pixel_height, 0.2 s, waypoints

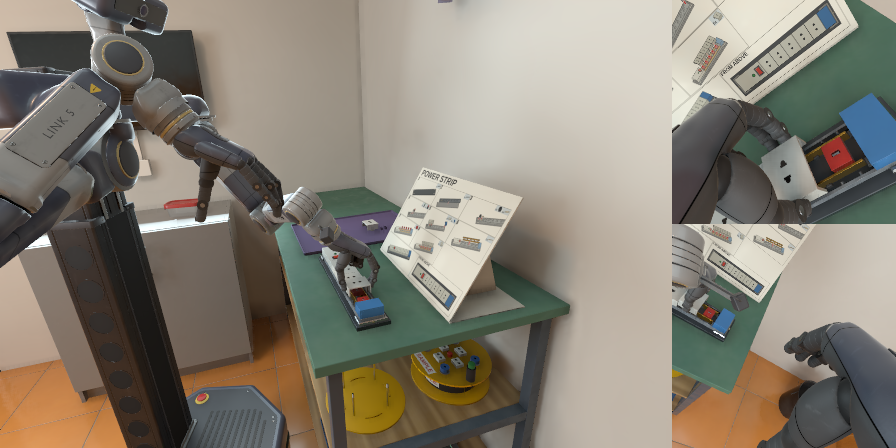R -164 141 503, 0 100 0, 98 0 18, 96, tips 15 -12 123, 21 106 124, 4 106 125, -13 107 122, -28 104 102. L 26 403 713, 0 100 -1, -96 0 -27, 49, tips 15 -14 125, 24 -78 125, 7 -79 125, -10 -42 56, -22 -41 51. Base. Camera 454, -2 33 95, 100 6 0

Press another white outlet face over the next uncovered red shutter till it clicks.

R238210312t500500500 L356283048501500500486t504458487i498523495m499522493r500500500l500500500 B500500500
